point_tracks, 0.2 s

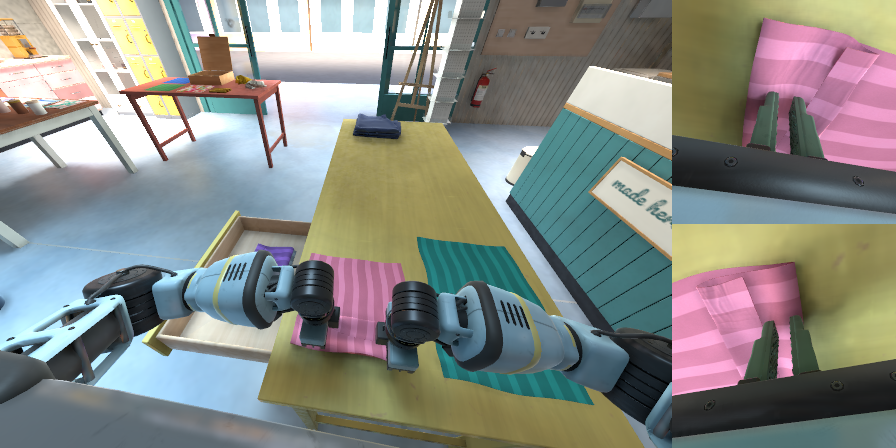R 123 282 498, 1 70 71, -13 71 -70, 13. L -37 254 527, 1 70 71, 12 -70 70, 13. Base. Head 9 43. Camera 1368, 0 -73 -68
0: (401.6, 330.1, 0.413)
1: (390.1, 341.6, 0.510)
2: (390.8, 358.1, 0.486)
10: (315.9, 308.9, 0.442)
11: (320.5, 323.9, 0.539)
12: (318.2, 338.4, 0.516)
base: (0.000, 0.000, 0.000)
head: (0.149, 0.749)

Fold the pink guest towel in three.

0: (401.1, 330.8, 0.416)
1: (389.8, 342.0, 0.513)
2: (390.4, 358.5, 0.490)
10: (316.1, 309.9, 0.445)
11: (320.7, 324.6, 0.542)
12: (318.3, 339.0, 0.519)
